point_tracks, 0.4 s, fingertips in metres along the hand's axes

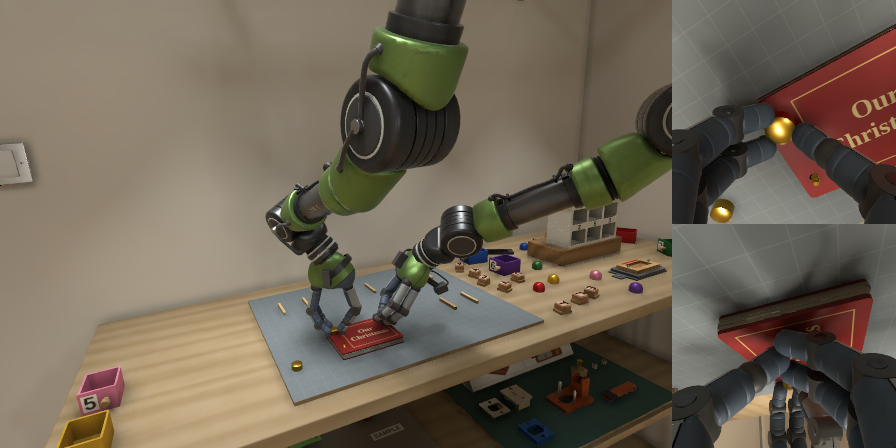R 95 188 773, -55 84 5, 19 17 -97, 0, tips 0 -5 144, 12 3 144, -12 4 146. L -3 203 752, 5 97 25, 98 0 -22, 10, tips 0 14 145, 12 -15 147, -12 -12 146. Base. Camera 415, -7 -97 -24
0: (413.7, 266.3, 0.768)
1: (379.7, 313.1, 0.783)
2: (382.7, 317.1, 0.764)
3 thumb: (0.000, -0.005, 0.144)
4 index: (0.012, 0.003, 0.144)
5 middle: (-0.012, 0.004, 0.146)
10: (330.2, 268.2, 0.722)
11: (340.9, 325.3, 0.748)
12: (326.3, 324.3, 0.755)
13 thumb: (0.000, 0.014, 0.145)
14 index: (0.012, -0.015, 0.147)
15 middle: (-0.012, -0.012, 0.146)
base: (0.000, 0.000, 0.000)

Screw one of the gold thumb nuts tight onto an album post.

0: (414.5, 267.6, 0.768)
1: (380.7, 314.5, 0.783)
2: (383.7, 318.5, 0.764)
3 thumb: (0.000, -0.004, 0.144)
4 index: (0.012, 0.005, 0.145)
10: (328.7, 268.0, 0.721)
11: (334.3, 327.2, 0.740)
12: (331.1, 322.7, 0.759)
13 thumb: (0.000, 0.006, 0.142)
14 index: (0.012, -0.008, 0.144)
15 middle: (-0.012, -0.007, 0.144)
